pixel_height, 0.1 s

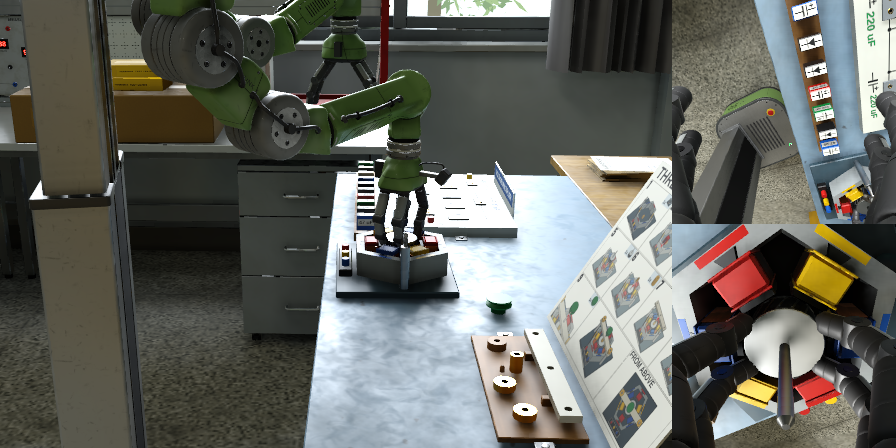R 117 502 1379, -1 100 0, -51 -1 -86, 42, tips 19 -29 145, 18 30 146, -18 29 146, -18 -28 145. L 18 333 1773, 0 100 0, 95 0 -32, 126, tips 18 74 147, 18 -74 147, -18 -74 147, -18 74 147. Base. Camera 574, 0 33 94, 100 0 0

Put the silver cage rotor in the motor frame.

R400235072500500500495t500500500r500500500 L343101241 B500500500
